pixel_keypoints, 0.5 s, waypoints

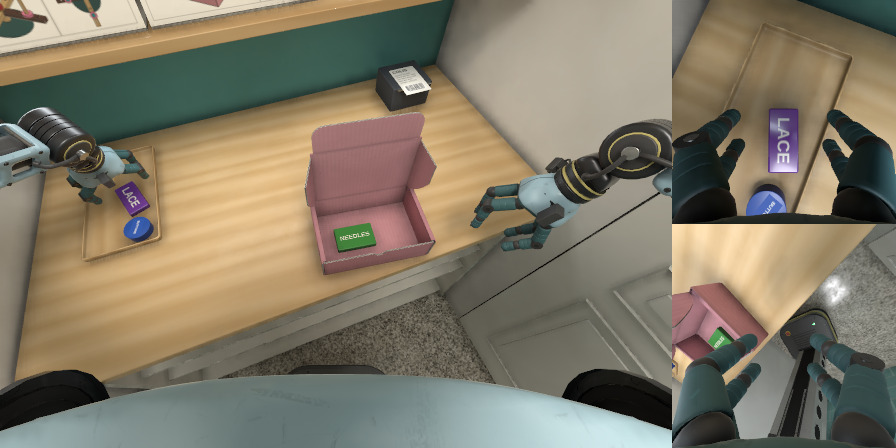R 291 5 538, -37 44 82, 81 59 4, 54, tips 19 -35 131, 19 35 131, -19 35 131, -19 -35 131. L -495 -97 659, -30 16 94, 74 -58 34, 90, tips 19 53 131, 19 -53 131, -19 -53 131, -19 53 131. Base. Head 0 60. Camera 584, 0 -50 -86

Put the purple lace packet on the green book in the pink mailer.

R721452501640484500673522501t499500500i500501500m500500500r500500500 L265416537305428523270457538t500487500i500513500m500513500r500488500
